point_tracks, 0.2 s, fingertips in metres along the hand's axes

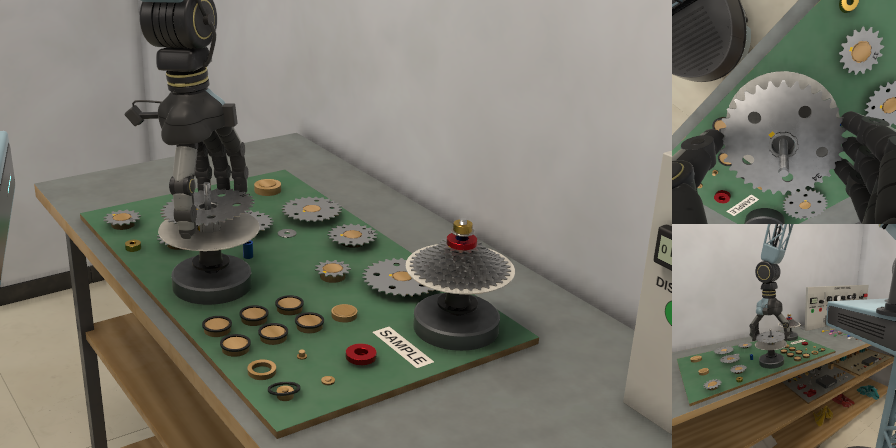R -197 -36 1455, 8 91 42, 23 -42 88, 133, tips 0 -79 176, 30 70 179, 0 77 179, -30 72 178. Camera 740, 1 -91 -42
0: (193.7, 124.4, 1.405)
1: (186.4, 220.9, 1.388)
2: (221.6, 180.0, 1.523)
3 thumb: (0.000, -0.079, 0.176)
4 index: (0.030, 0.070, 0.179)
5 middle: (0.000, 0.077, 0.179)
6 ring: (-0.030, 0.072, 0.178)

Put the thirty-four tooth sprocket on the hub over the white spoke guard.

0: (198.8, 124.8, 1.403)
1: (188.9, 219.2, 1.394)
2: (221.1, 182.3, 1.515)
3 thumb: (0.000, -0.074, 0.177)
4 index: (0.030, 0.067, 0.179)
6 ring: (-0.030, 0.068, 0.179)
